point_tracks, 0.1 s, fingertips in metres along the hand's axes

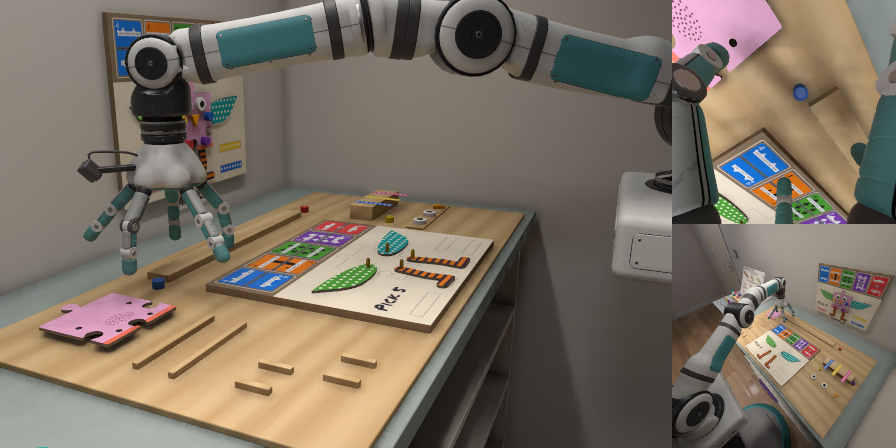R -231 33 871, 0 97 26, 42 -23 88, 147, tips 0 -82 147, 113 -37 129, 48 66 146, -47 66 147, -113 -37 129. Base. Camera 336, 0 -96 -27
0: (164.8, 161.9, 0.840)
1: (128.4, 263.7, 0.798)
2: (206.6, 231.8, 0.944)
3 thumb: (0.000, -0.082, 0.147)
4 index: (0.113, -0.037, 0.129)
5 middle: (0.048, 0.066, 0.146)
6 ring: (-0.047, 0.066, 0.147)
7 little: (-0.113, -0.037, 0.129)
base: (0.000, 0.000, 0.000)

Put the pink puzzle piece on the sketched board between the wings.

0: (163.7, 162.9, 0.839)
1: (127.4, 265.0, 0.797)
2: (205.8, 232.6, 0.943)
4 index: (0.114, -0.037, 0.128)
5 middle: (0.047, 0.066, 0.147)
base: (-0.001, 0.048, 0.000)
